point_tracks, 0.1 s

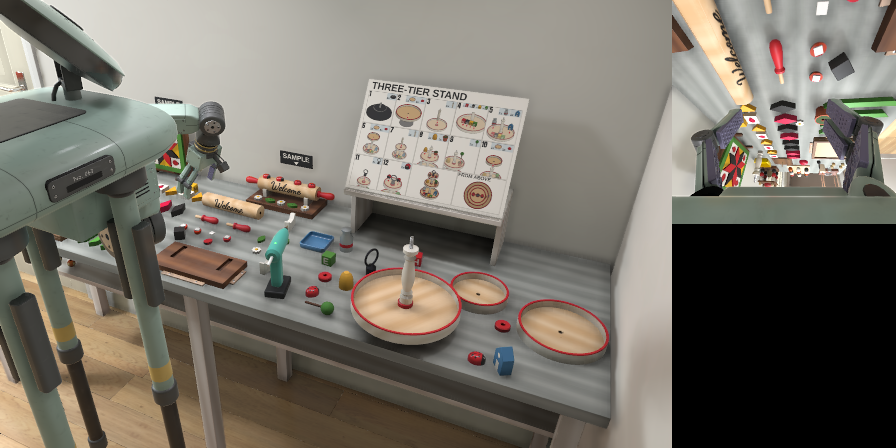R -408 -117 1586, -33 65 68, -54 47 -70, 100. Base. Camera 816, 1 -87 -49
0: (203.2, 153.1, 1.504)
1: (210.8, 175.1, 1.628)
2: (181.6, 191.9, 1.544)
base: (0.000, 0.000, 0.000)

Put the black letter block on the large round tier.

0: (196.9, 155.6, 1.497)
1: (203.3, 183.4, 1.602)
2: (180.9, 192.4, 1.548)
